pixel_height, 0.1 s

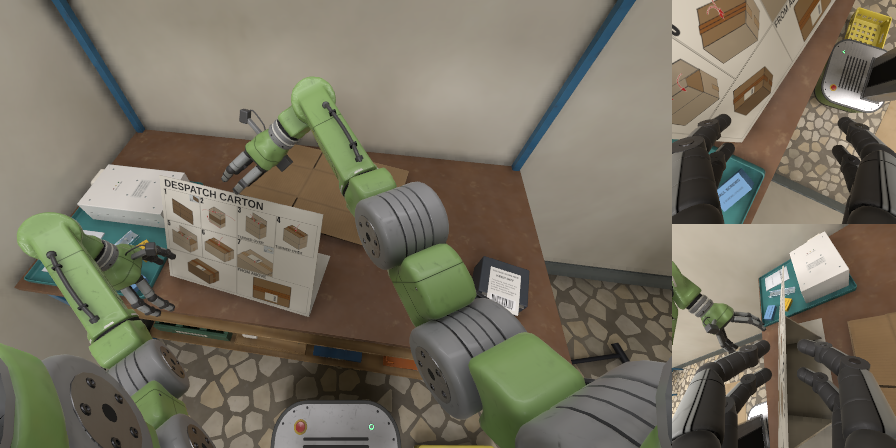R -221 520 484, -72 69 -12, 26 42 87, 29, tips 18 -23 146, 18 23 146, -18 23 146, -18 -23 146. L -411 688 308, 30 95 8, 27 0 -96, 119, tips 18 68 147, 18 -67 147, -18 -67 147, -18 67 147. Base. Head 0 55. Camera 819, 0 82 57, 100 0 0

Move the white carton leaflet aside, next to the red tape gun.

R237182292500500500501t500500500i500500500m500500500r500500500 L163282131500500500501t500500499i500500500m500500500r500500500 B500500500
